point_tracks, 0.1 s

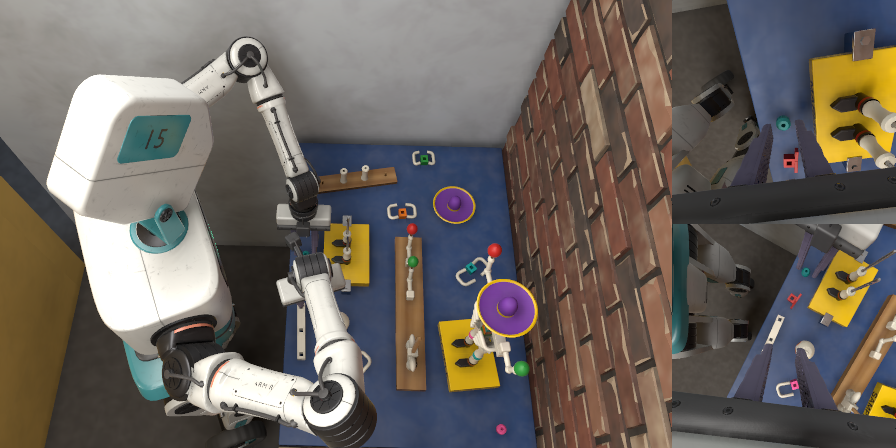R -57 163 1322, -6 30 95, 95 -27 14, 34. L -79 67 1565, -2 59 81, 100 3 0, 34. Base. Camera 1474, 1 -44 -90
0: (309.9, 286.2, 1.207)
1: (297.2, 300.8, 1.318)
2: (320.9, 293.7, 1.325)
10: (303.3, 221.6, 1.468)
11: (314.9, 249.2, 1.564)
12: (294.2, 248.7, 1.565)
base: (0.000, 0.000, 0.000)

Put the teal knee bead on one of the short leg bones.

0: (310.0, 286.1, 1.207)
1: (297.3, 300.6, 1.317)
2: (321.0, 293.6, 1.325)
10: (303.5, 224.7, 1.483)
11: (315.0, 251.8, 1.579)
12: (294.5, 251.3, 1.580)
